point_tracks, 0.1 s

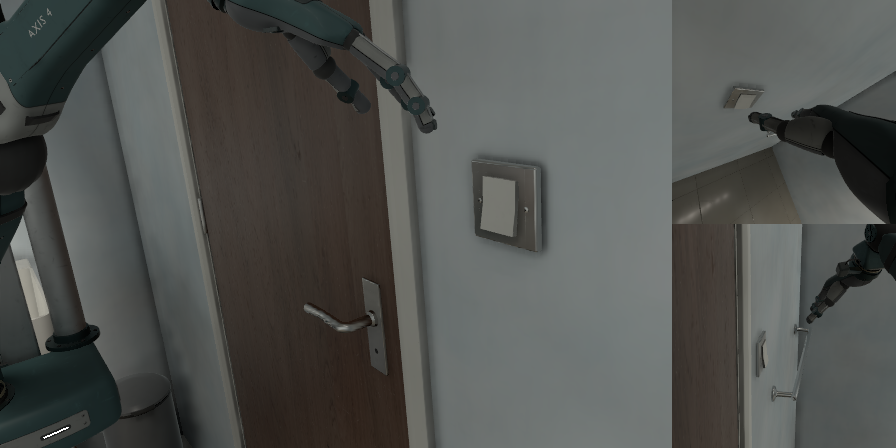R -4 -81 539, 11 95 29, 91 1 -41, 64, tips 78 55 104, 25 131 110, 4 138 115. Camera 1418, -11 -95 -28
0: (313.2, -11.6, 0.505)
1: (288.2, 133.9, 0.557)
2: (374.5, 129.4, 0.522)
3: (0.078, 0.055, 0.104)
4: (0.025, 0.131, 0.110)
5: (0.004, 0.138, 0.115)

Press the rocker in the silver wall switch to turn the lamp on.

0: (313.2, -11.7, 0.505)
1: (305.0, 132.9, 0.550)
2: (355.9, 130.3, 0.529)
3: (0.059, 0.102, 0.074)
4: (0.027, 0.142, 0.099)
5: (0.004, 0.151, 0.105)
